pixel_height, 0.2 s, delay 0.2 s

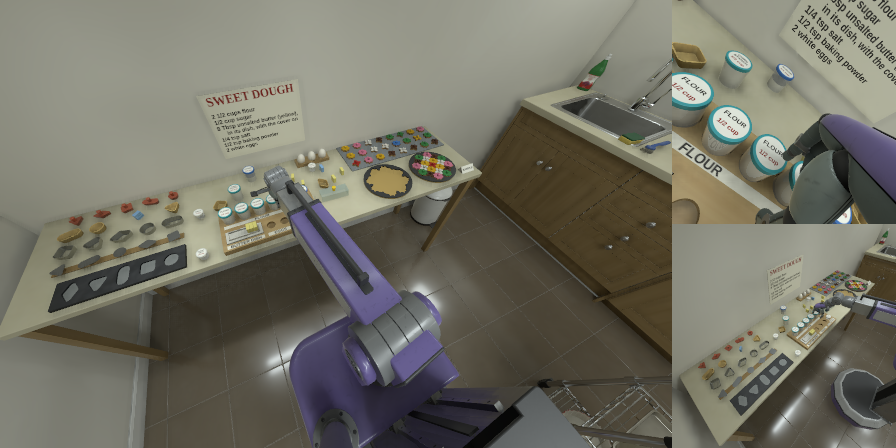R -252 702 654, 0 100 -1, -40 1 92, 35, tips 15 10 122, 15 84 123, 7 36 87, -8 31 78, -18 32 70. Base. Camera 811, 0 80 60, 100 0 0

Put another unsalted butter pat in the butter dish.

R296186109501498500499t499500500i500500500m500500500r500500500l500500500 B500500500
